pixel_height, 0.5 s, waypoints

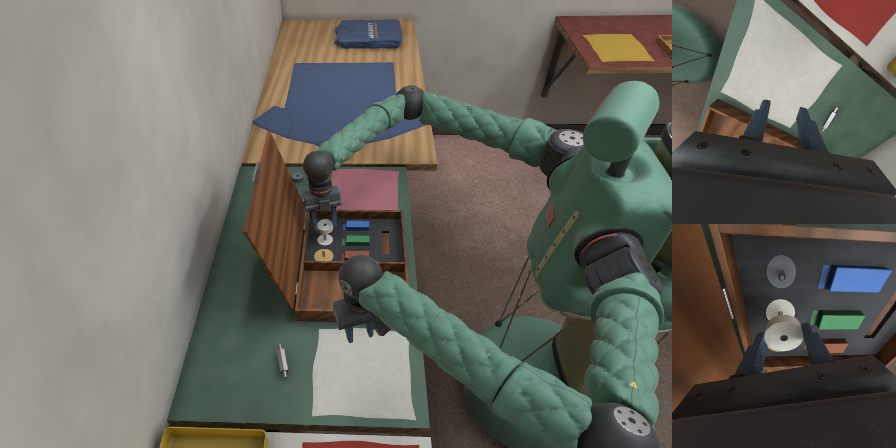R -68 1104 1111, 5 98 -19, 98 -1 22, 49. L 25 989 636, 0 100 0, -96 0 -29, 38. Base. Camera 1189, -2 70 71, 100 3 0

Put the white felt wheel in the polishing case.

R324227070500500501490 L359332201 B500500500
